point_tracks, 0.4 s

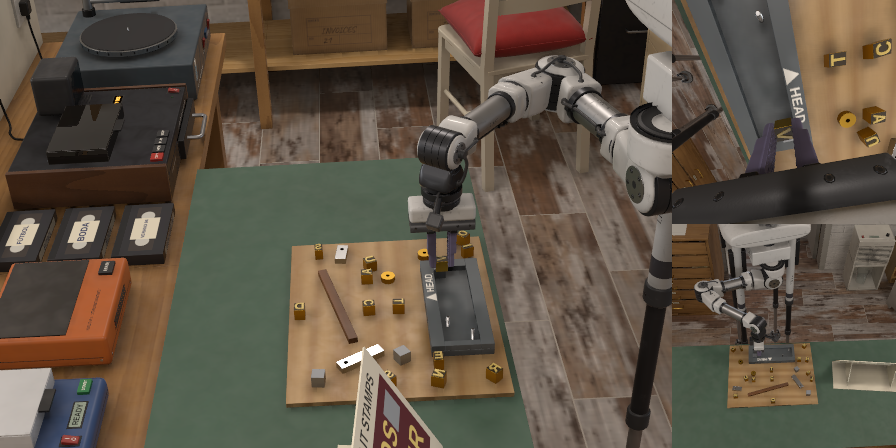R 186 61 1852, 6 83 55, -100 5 2, 20. Base. Camera 1150, -5 -83 -55
0: (440.5, 200.2, 1.787)
1: (452.0, 257.3, 1.852)
2: (429.1, 258.5, 1.853)
base: (0.000, 0.000, 0.000)

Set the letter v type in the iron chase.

0: (440.6, 207.2, 1.794)
1: (446.3, 264.1, 1.860)
2: (434.8, 264.7, 1.860)
